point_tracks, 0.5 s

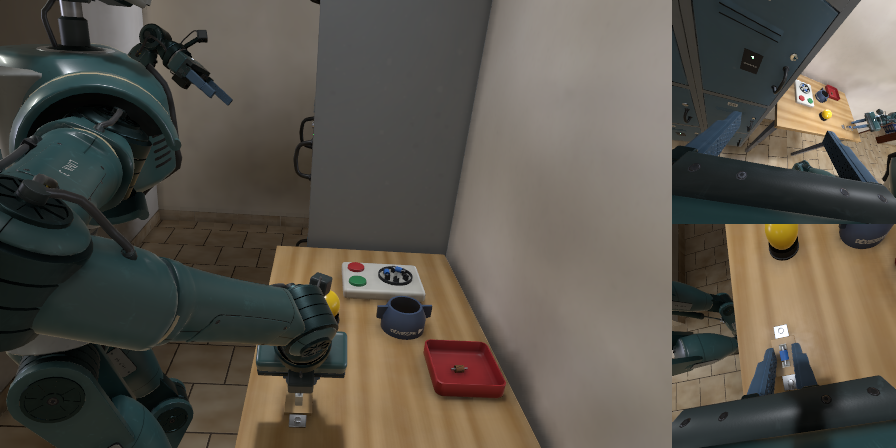R -49 218 687, -7 55 83, 100 5 5, 22. L -287 -313 1165, 74 67 -2, -11 10 -99, 110. Base. Camera 1386, 7 -92 -40
0: (301.6, 346.3, 0.587)
1: (286.2, 374.0, 0.686)
2: (315.2, 374.9, 0.688)
10: (181.5, 62.3, 1.167)
11: (207.7, 90.2, 1.100)
12: (226.7, 99.0, 1.229)
base: (0.000, 0.000, 0.000)

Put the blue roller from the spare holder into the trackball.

0: (299.0, 356.3, 0.596)
1: (284.3, 382.1, 0.695)
2: (312.9, 383.1, 0.697)
